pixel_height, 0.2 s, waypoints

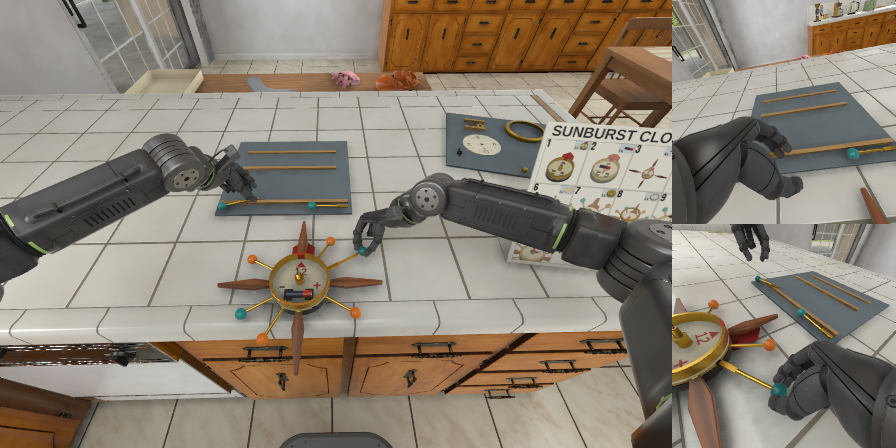R 60 512 370, -31 85 -43, -55 21 81, 15, tips 12 24 104, 20 50 105, 5 53 105, -8 35 49, -17 32 46. L -189 429 466, 48 87 6, 31 -10 -95, 32, tips 13 -17 105, 20 -61 105, 5 -62 105, -8 -34 55, -18 -33 50. Base. Head -1 49. Camera 544, 0 76 65, 100 0 0

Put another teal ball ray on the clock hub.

R362247033504500502486t501512497i500496498m500493497r500500500l501500500 L251191115500500500499t499501500i500500500m500500500r500500500l500500500 B500500500
